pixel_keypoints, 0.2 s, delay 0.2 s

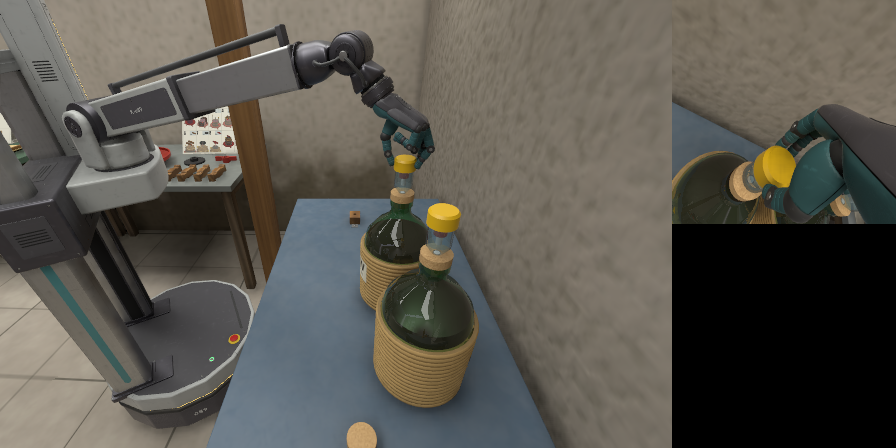R 146 -134 631, 3 86 52, 96 11 -25, 39, tips 15 20 122, 24 75 123, 7 73 123, -8 29 64, -17 31 56. Base. Camera 623, -3 -84 -54

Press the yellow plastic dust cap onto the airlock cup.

R573313500553403501584405499t500498499i500502500m500502500r500500499l500500501
